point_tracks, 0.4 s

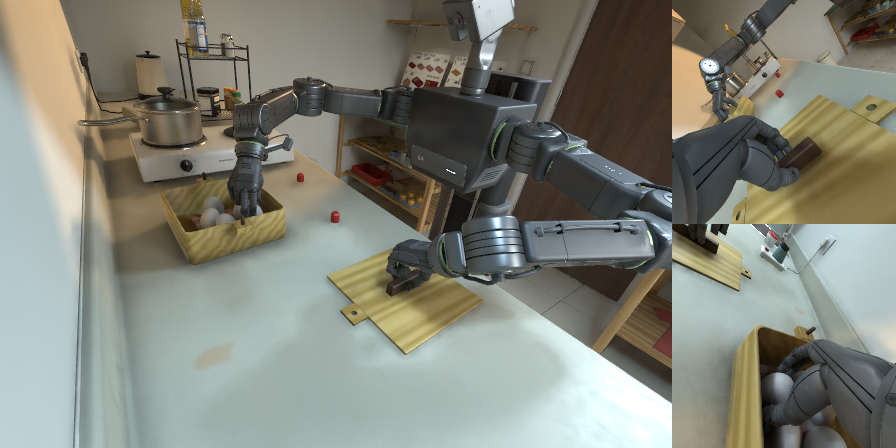R -183 -27 709, -8 85 52, -1 52 -85, 44, tips 13 9 105, 19 65 105, 5 66 106, -9 36 47, -18 35 43. L 125 101 580, -17 76 63, 57 60 -57, 14, tips 13 -26 105, 20 -53 105, 5 -53 105, -8 -34 56, -17 -33 50. Base. Camera 403, 7 -85 -52
0: (249.2, 159.1, 0.647)
1: (255.9, 203.9, 0.737)
2: (249.2, 218.0, 0.682)
3: (0.013, 0.009, 0.105)
4: (0.019, 0.065, 0.105)
5: (0.005, 0.066, 0.106)
6: (-0.009, 0.036, 0.047)
7: (-0.018, 0.035, 0.043)
10: (427.2, 229.4, 0.505)
11: (410.6, 285.4, 0.571)
12: (397.6, 272.4, 0.590)
13: (0.013, -0.026, 0.105)
14: (0.020, -0.053, 0.105)
15: (0.005, -0.053, 0.105)
16: (-0.008, -0.034, 0.056)
17: (-0.017, -0.033, 0.050)
base: (0.000, 0.000, 0.000)

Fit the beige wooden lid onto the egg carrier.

0: (258.1, 121.8, 0.652)
1: (264.6, 169.9, 0.747)
2: (256.8, 183.3, 0.682)
3: (0.013, 0.005, 0.105)
4: (0.019, 0.073, 0.105)
5: (0.005, 0.073, 0.106)
6: (-0.008, 0.033, 0.053)
7: (-0.018, 0.034, 0.046)
10: (428.3, 226.9, 0.502)
11: (408.7, 280.8, 0.572)
12: (401.0, 273.1, 0.583)
13: (0.015, -0.047, 0.097)
14: (0.018, -0.043, 0.102)
15: (0.004, -0.044, 0.101)
16: (-0.008, -0.034, 0.054)
17: (-0.017, -0.033, 0.048)
